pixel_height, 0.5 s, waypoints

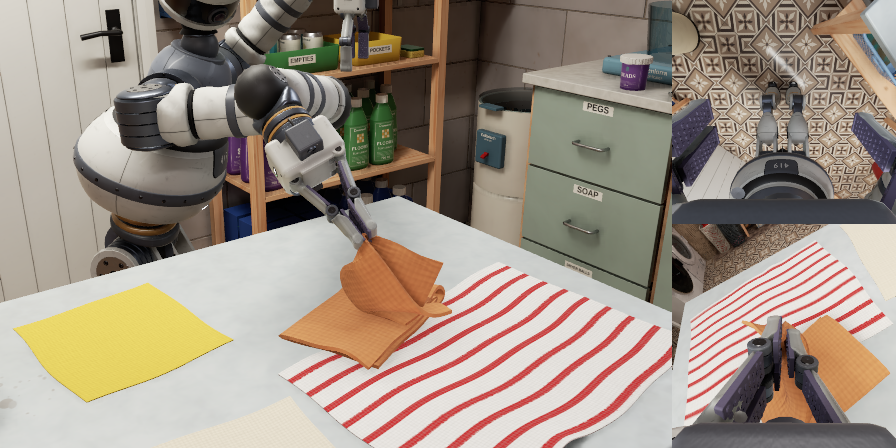R 25 331 790, 52 54 -67, -85 38 -35, 3. L 26 255 1390, 0 100 0, -16 0 -99, 120. Camera 451, 0 38 93, 100 1 0

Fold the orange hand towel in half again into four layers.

R357213134499509512497 L351064196
